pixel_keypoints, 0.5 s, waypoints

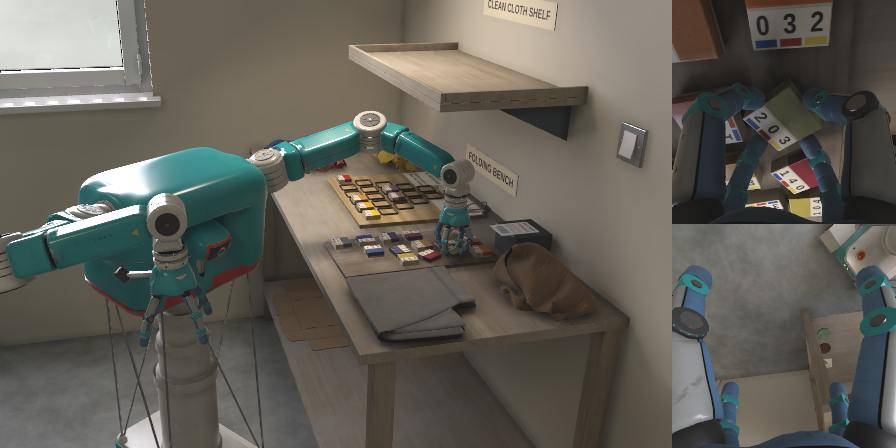R -292 185 1300, 0 92 38, 64 -29 71, 126, tips 0 -73 123, 72 0 123, 0 72 123, -72 0 123. L 319 66 1933, 0 93 38, 80 23 -56, 45, tips 0 29 123, 29 0 124, 0 -30 124, -29 0 124. Base. Camera 1623, 1 -93 -38

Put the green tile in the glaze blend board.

R336561500 L618458497622523500607517494t500487496i484500494m500517494r516500494 B500500500
